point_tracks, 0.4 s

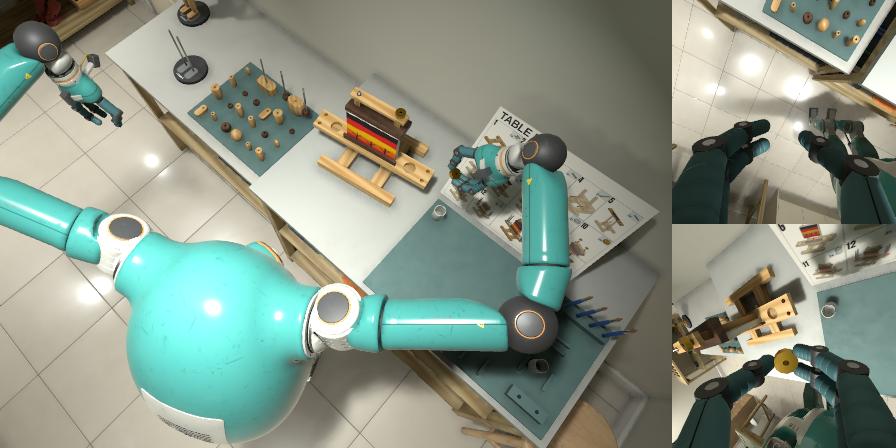R 280 -119 934, -38 2 92, 49 85 18, 18, tips 0 -18 145, 12 18 147, -12 17 146. L -546 -251 965, 2 36 93, 95 30 -13, 30, tips 0 25 146, 12 -23 147, -12 -23 147. Base. Camera 1102, -2 -36 -93
0: (494.8, 163.4, 0.823)
1: (452.5, 164.3, 0.931)
2: (459.7, 178.8, 0.938)
3: (0.000, -0.018, 0.145)
4: (0.012, 0.018, 0.147)
5: (-0.012, 0.017, 0.146)
10: (75.5, 83.8, 0.853)
11: (115.8, 120.7, 0.961)
12: (97.4, 115.2, 0.968)
13: (0.000, 0.025, 0.146)
14: (0.012, -0.023, 0.147)
15: (-0.012, -0.023, 0.147)
base: (0.000, 0.000, 0.000)

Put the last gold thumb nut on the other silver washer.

0: (460.4, 117.6, 0.816)
1: (425.7, 132.9, 0.928)
2: (434.4, 136.2, 0.934)
3: (0.000, -0.013, 0.144)
4: (0.012, 0.012, 0.145)
5: (-0.012, 0.012, 0.145)
10: (75.4, 83.8, 0.853)
11: (115.7, 120.8, 0.961)
12: (97.4, 115.2, 0.968)
